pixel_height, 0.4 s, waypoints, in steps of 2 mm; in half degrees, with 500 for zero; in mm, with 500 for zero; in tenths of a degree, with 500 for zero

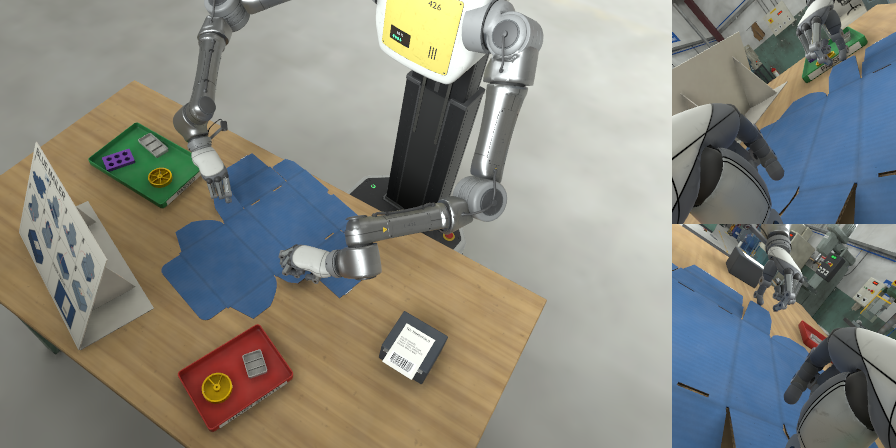R -265 1207 965, 15 94 -30, 43 -34 -83, 32, tips 13 13 124, 17 77 123, 7 47 80, -11 44 71. L -57 1206 730, -33 94 9, 89 34 -29, 30, tips 14 -15 124, 17 -77 124, 7 -47 80, -10 -44 72. Base. Camera 2052, 3 81 59, 100 -4 0

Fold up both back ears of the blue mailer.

R236203436489500493481t503520497i500500500m500500500r501500500 L280249436505500511484t503483497i500500500m500500500r499501500 B500500500
